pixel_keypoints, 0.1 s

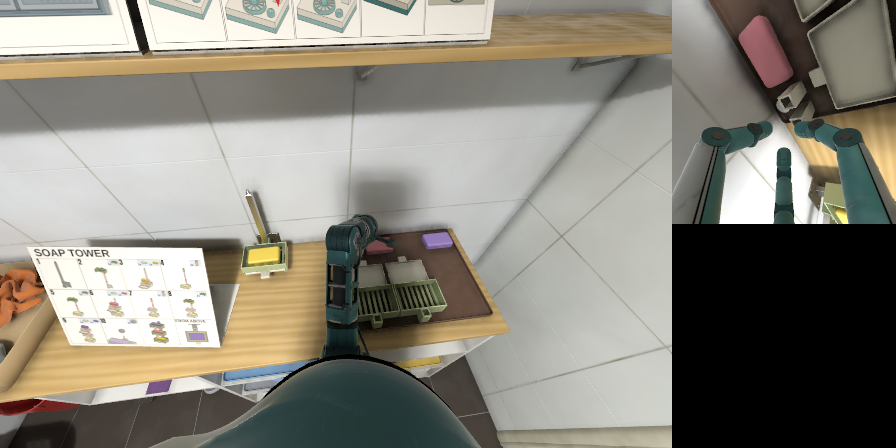R 60 46 771, -5 23 97, -79 59 -18, 31, tips 0 -24 151, 20 11 151, -21 12 151. Base. Head 10 49. Camera 1533, 0 -66 -75

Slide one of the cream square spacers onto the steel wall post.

R530518526531517523516533523t500498501i503502501m498501501 B500500500
